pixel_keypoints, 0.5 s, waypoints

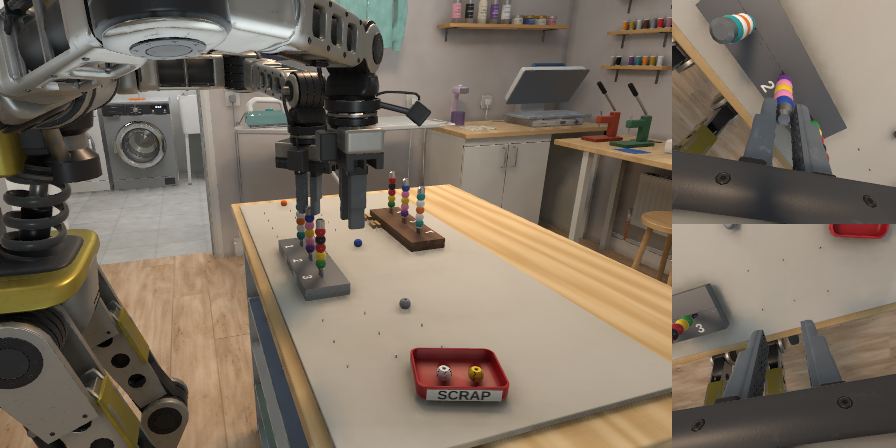R 22 -12 623, 1 94 34, 25 32 -91, 30. L -49 -31 859, 0 94 34, 89 15 -43, 15. Base. Camera 1213, 0 -94 -33

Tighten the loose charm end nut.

R515350500 L471377500472476498474472502 B500500500
